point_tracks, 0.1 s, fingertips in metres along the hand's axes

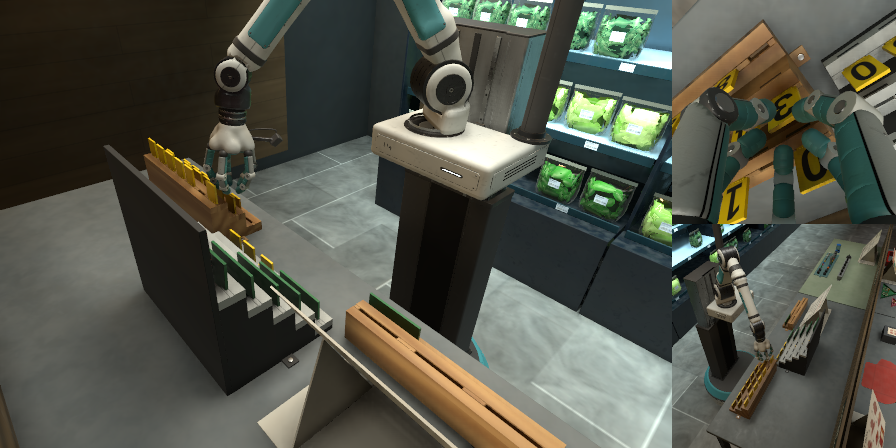R -248 -93 1023, -13 88 46, -73 23 -65, 32, tips 0 -24 146, 23 -7 147, 14 19 147, -15 19 147, -23 -7 147. Base. Camera 627, 3 -84 -55
0: (231.2, 134.0, 0.968)
1: (239.9, 181.7, 1.040)
2: (220.3, 185.4, 1.006)
3 thumb: (0.000, -0.024, 0.146)
4 index: (0.023, -0.007, 0.147)
5 middle: (0.014, 0.019, 0.147)
6 ring: (-0.015, 0.019, 0.147)
7 little: (-0.023, -0.007, 0.147)
base: (0.000, 0.000, 0.000)

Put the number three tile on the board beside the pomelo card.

0: (230.9, 134.8, 0.970)
1: (239.5, 182.3, 1.041)
2: (219.9, 186.0, 1.008)
4 index: (0.023, -0.006, 0.147)
5 middle: (0.015, 0.020, 0.146)
6 ring: (-0.015, 0.020, 0.147)
